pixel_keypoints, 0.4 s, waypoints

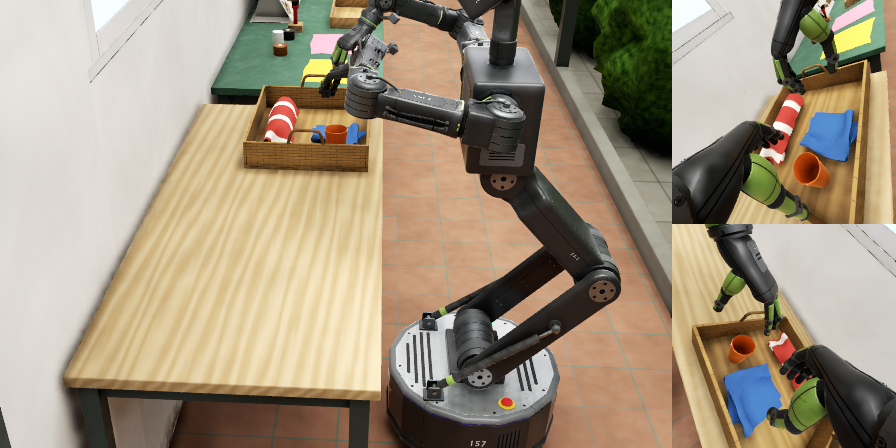R 50 -459 2422, 0 86 51, -87 25 -42, 50, tips 15 14 124, 21 79 125, 4 79 125, -13 80 122, -28 82 109. L 23 -353 2302, -7 82 57, 66 47 -59, 96, tips 15 10 124, 21 -103 125, 4 -104 125, -12 -104 121, -28 -103 103. Base. Camera 1061, 1 -86 -51

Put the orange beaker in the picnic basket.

R516212500527268501505275499t500500500i500500500m500500500r500500500 L521242479532314479504291480t500500500i500500500m500500500r500500500l499499500 B500500500
